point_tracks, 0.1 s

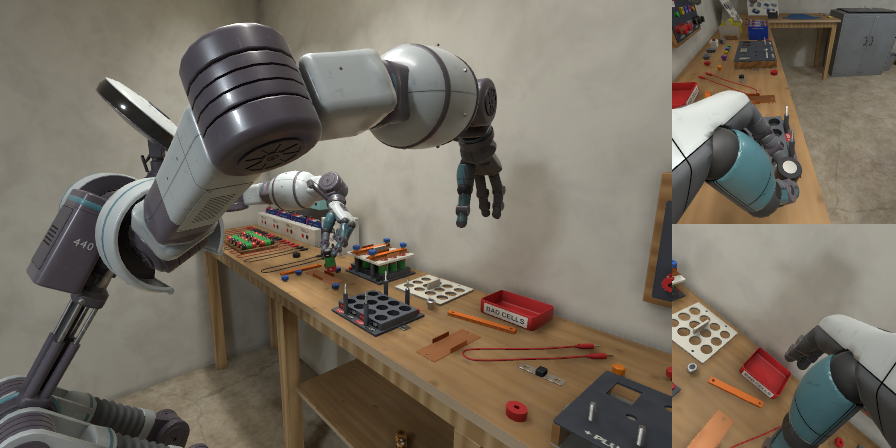R 308 -21 800, 3 98 20, 70 -16 70, 119, tips 21 -14 152, 30 130 154, 6 130 155. L -20 80 1121, -35 92 -19, -68 -11 72, 10, tips 22 -40 153, 23 -84 154, 8 -56 79. Base. Camera 464, -3 -98 -20
0: (478.5, 158.0, 0.775)
1: (461.2, 218.5, 0.751)
2: (488.5, 209.2, 0.848)
3: (0.021, -0.014, 0.152)
4: (0.030, 0.130, 0.154)
5: (0.006, 0.130, 0.155)
10: (341.9, 213.4, 1.144)
11: (325.2, 248.4, 1.132)
12: (331.8, 249.9, 1.110)
13: (0.022, -0.040, 0.153)
14: (0.023, -0.084, 0.154)
15: (0.008, -0.056, 0.079)
base: (0.000, 0.000, 0.000)

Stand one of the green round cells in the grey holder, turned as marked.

0: (478.6, 158.0, 0.775)
1: (461.2, 218.7, 0.751)
2: (488.5, 209.2, 0.848)
10: (357.2, 217.6, 1.101)
11: (338.8, 252.9, 1.078)
12: (343.6, 254.1, 1.063)
13: (0.026, -0.076, 0.137)
14: (0.029, -0.049, 0.141)
15: (0.008, -0.055, 0.079)
